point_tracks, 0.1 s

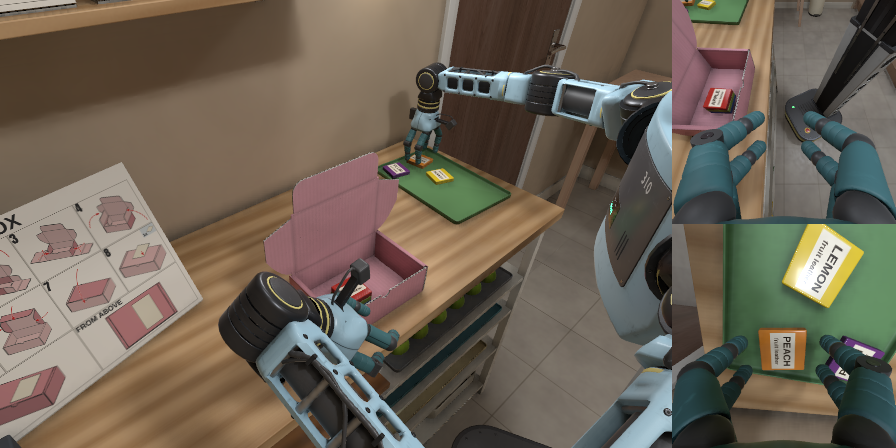R 253 -212 1288, -1 79 61, -67 45 -59, 74, tips 19 -45 131, 19 45 131, -19 45 131, -19 -45 131. L 47 153 609, 54 28 80, 65 47 -60, 40, tips 19 28 131, 19 -28 131, -19 -28 131, -19 28 131. Base. Camera 659, 1 -79 -61
0: (426.1, 112.8, 1.215)
1: (429.3, 145.7, 1.316)
2: (411.7, 157.0, 1.261)
3: (0.019, -0.045, 0.131)
4: (0.019, 0.045, 0.131)
5: (-0.019, 0.045, 0.131)
6: (-0.019, -0.045, 0.131)
10: (319.9, 324.6, 0.514)
11: (383.7, 346.2, 0.592)
12: (354.2, 319.5, 0.627)
13: (0.019, 0.028, 0.131)
14: (0.019, -0.028, 0.131)
15: (-0.019, -0.028, 0.131)
16: (-0.019, 0.028, 0.131)
base: (0.000, 0.000, 0.000)

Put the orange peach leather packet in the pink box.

0: (425.3, 120.0, 1.227)
1: (428.5, 152.0, 1.329)
2: (411.0, 163.6, 1.273)
10: (320.0, 324.8, 0.514)
11: (383.9, 346.3, 0.591)
12: (354.2, 319.6, 0.627)
